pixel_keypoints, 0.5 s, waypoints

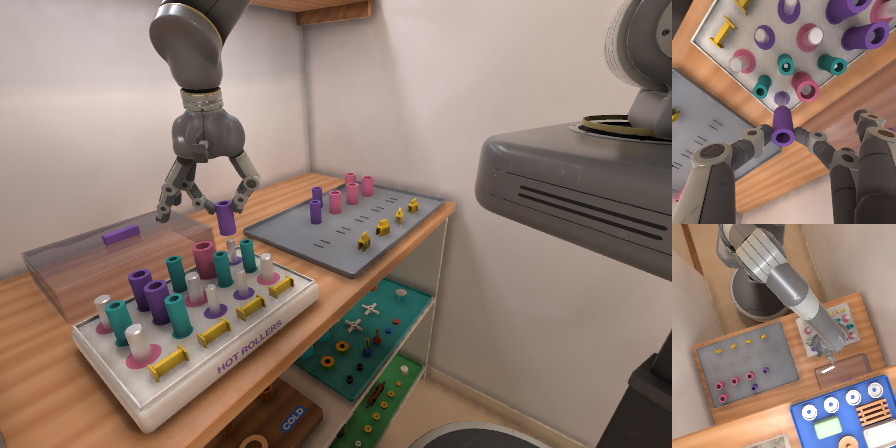R -215 -40 611, -4 82 57, -99 4 -12, 24, tips 0 -26 175, 30 99 175, 0 21 178, -30 94 177. Base. Camera 392, -2 -90 -43

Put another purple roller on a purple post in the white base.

R377393513396481511380482513t500513496i500500500m500480493r500500500 B500500500
